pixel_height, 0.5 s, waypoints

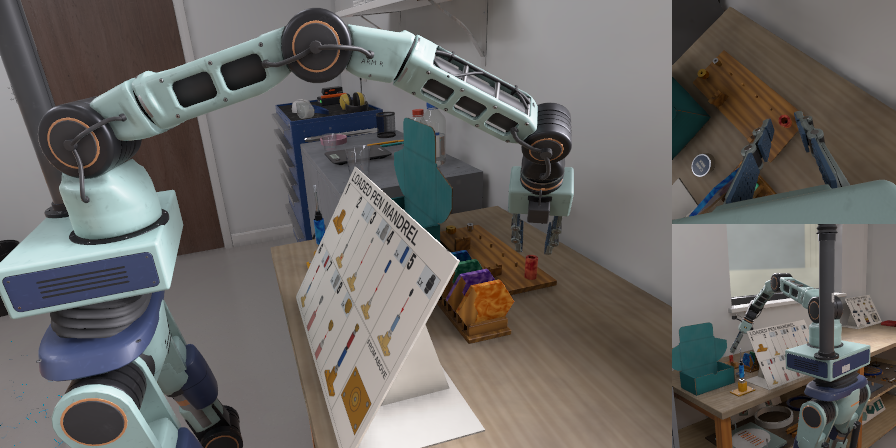R 346 402 782, 19 86 47, 92 0 -39, 39. Base. Camera 501, -4 39 92, 100 9 0

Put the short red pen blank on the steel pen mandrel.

R532257051501500500500
